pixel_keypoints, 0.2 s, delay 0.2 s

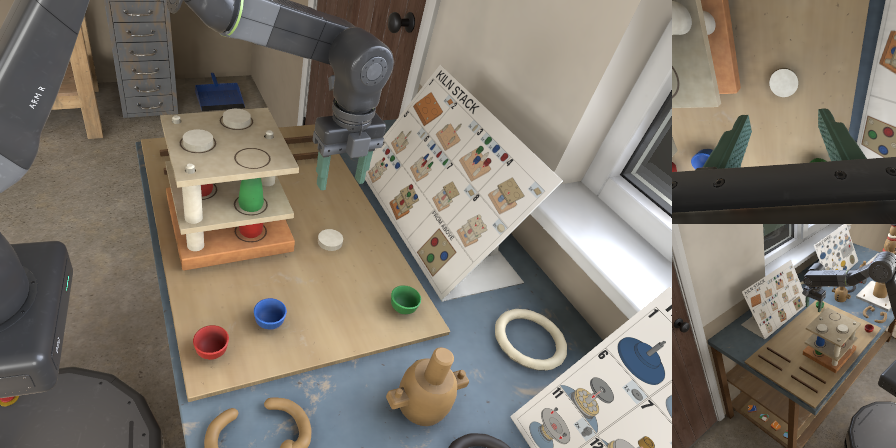R 10 -81 928, -13 74 66, 91 -18 38, 66. Base. Camera 724, 13 -74 -66

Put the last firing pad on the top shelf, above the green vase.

R507412568478493564517482562 B500500500
